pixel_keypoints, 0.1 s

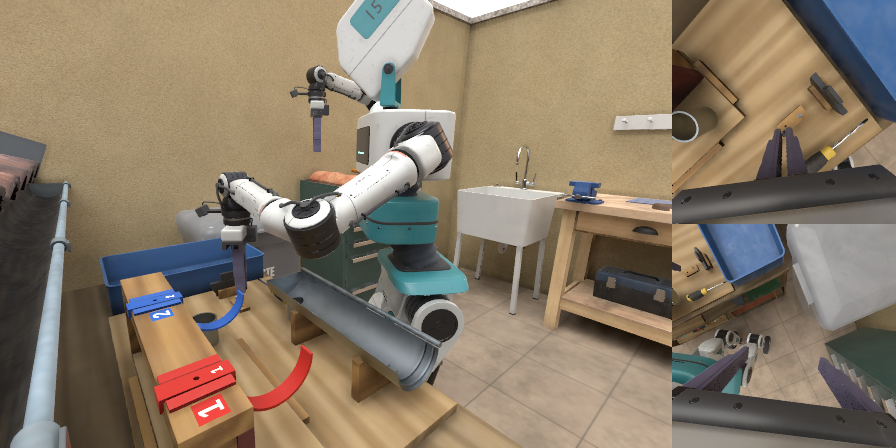R -73 -289 1251, -1 97 24, -9 -24 97, 128. L -241 159 830, -1 97 24, -8 -24 97, 8. Base. Camera 438, 1 -97 -24

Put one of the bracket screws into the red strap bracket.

R480337500 L400509472402577467404581478 B500500500
